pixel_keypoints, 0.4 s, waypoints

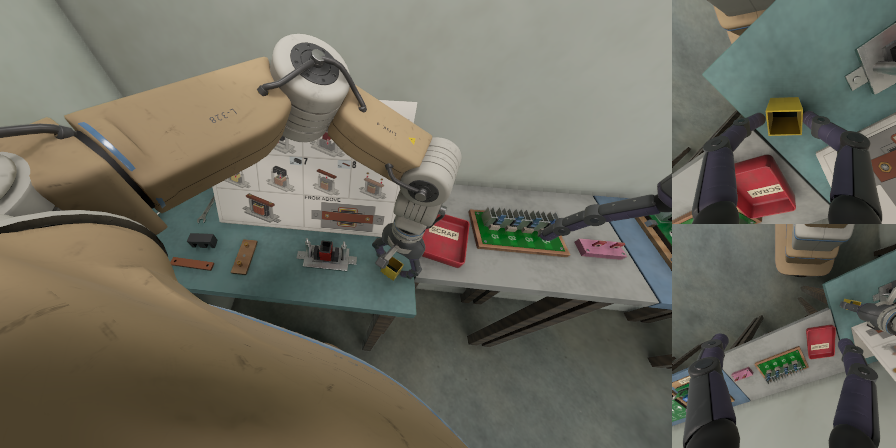R 339 44 301, 0 58 82, -83 -45 32, 126, tips 0 -74 146, 0 74 147. L 139 100 609, 1 58 81, -76 -52 38, 43, tips 0 29 146, 0 -30 147. Base. Head 34 55. Camera 1499, 0 -58 -82

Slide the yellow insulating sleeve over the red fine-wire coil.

R888451501 L566521500549552493563567506t500494499i500509498 B500500500
